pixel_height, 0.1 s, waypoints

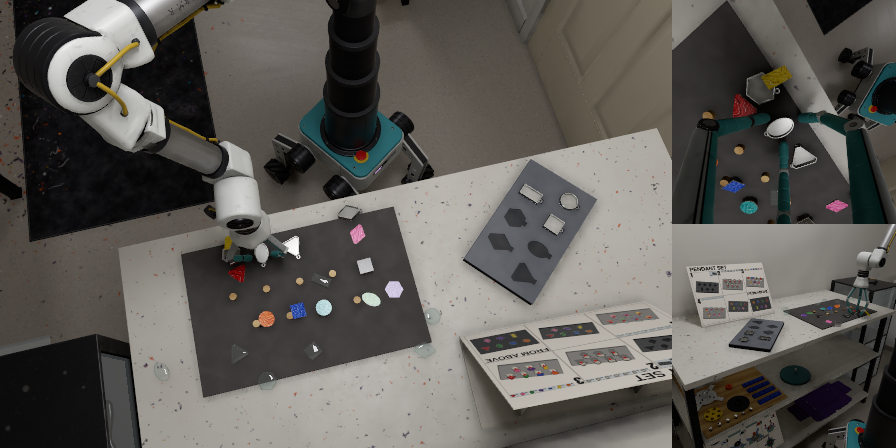R -177 1216 335, 0 100 0, 78 0 63, 49, tips 0 -31 199, 27 16 199, -27 15 199. Base. Camera 1242, -1 95 31, 100 1 0

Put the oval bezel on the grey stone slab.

R260248020500500500501t500501500i500500500m500500500 B500499501
